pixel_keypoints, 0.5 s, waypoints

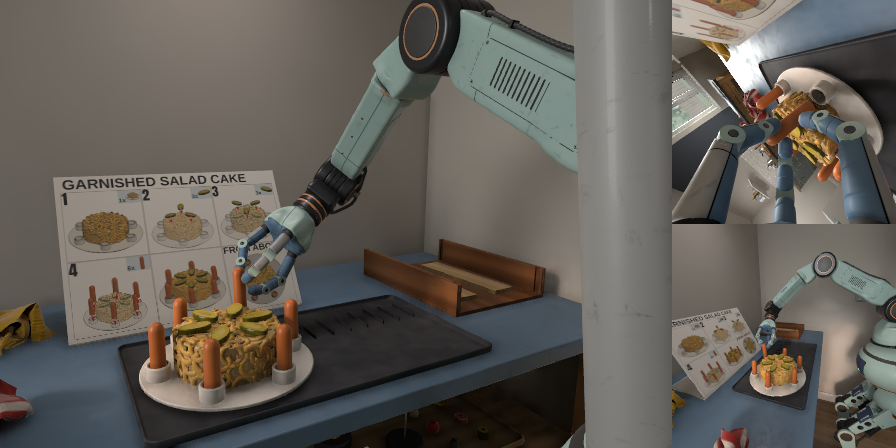R -149 87 818, -62 68 -40, 79 49 -37, 24, tips 0 -13 147, 24 14 147, -15 11 147. Base. Camera 352, 1 -98 -19

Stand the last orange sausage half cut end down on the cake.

R459513509407578506419593516t500505498i500500500m506493496 B500500500
